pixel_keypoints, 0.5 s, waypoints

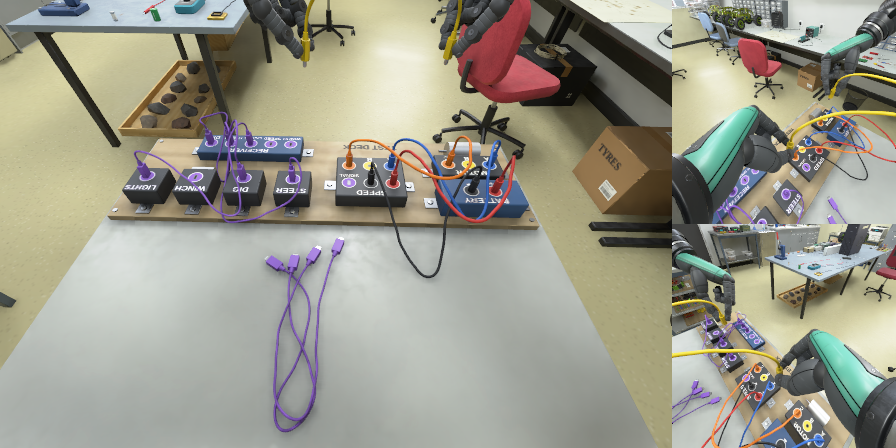R 153 -236 389, -48 74 47, -49 -67 56, 0, tips 13 36 125, 16 58 126, 7 45 64, -10 43 56, -22 42 52. L -45 -229 379, 50 74 45, -51 67 -54, 0, tips 15 -37 124, 16 -57 127, 7 -44 63, -10 -43 56, -22 -42 51. Base. Head 0 40. Camera 398, 0 -64 -77

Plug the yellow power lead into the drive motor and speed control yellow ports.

R704120587640253578632247570t502509498i501490497m500499500r500500499l501499500 L443119589490254577498246575t502489496i501511497m500499500r500501500l500500500 B500500500 E501500
